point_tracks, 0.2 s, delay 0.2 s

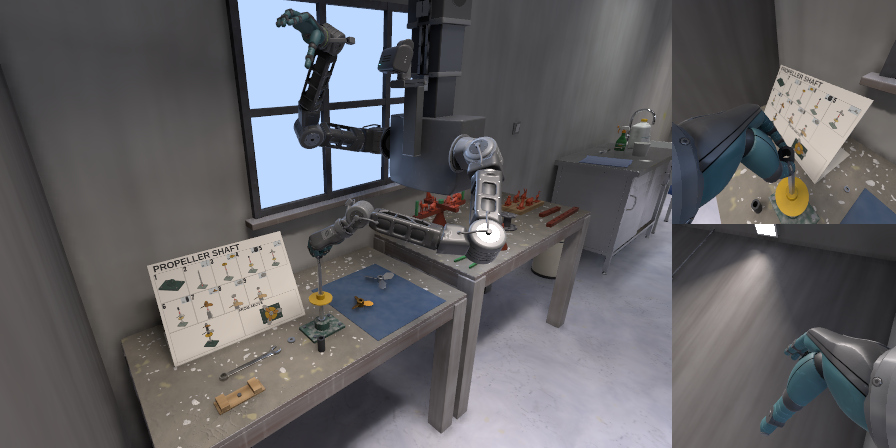R -98 -468 942, -29 83 -48, -36 -56 -75, 96, tips 15 -12 123, 21 106 124, 4 106 125, -13 107 122. L -57 97 1208, -13 64 76, 96 -12 27, 10, tips 15 -30 124, 15 -63 125, 7 -45 63, -10 -43 56. Base. Camera 851, -3 -93 -37
0: (312.3, 17.6, 1.000)
1: (306.7, 63.0, 0.985)
2: (287.3, 21.2, 0.899)
3: (0.015, -0.012, 0.123)
4: (0.021, 0.106, 0.124)
5: (0.004, 0.106, 0.125)
6: (-0.013, 0.107, 0.122)
10: (321.7, 229.6, 1.117)
11: (322.2, 251.5, 1.212)
12: (313.6, 252.8, 1.204)
13: (0.015, -0.030, 0.124)
14: (0.015, -0.063, 0.125)
15: (0.007, -0.045, 0.063)
16: (-0.010, -0.043, 0.056)
base: (0.000, 0.000, 0.000)

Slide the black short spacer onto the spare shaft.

0: (312.3, 17.6, 1.000)
1: (306.7, 62.9, 0.985)
2: (287.3, 21.2, 0.898)
10: (321.4, 233.2, 1.128)
11: (320.6, 254.8, 1.222)
12: (314.8, 255.6, 1.216)
13: (0.016, -0.043, 0.120)
14: (0.017, -0.049, 0.121)
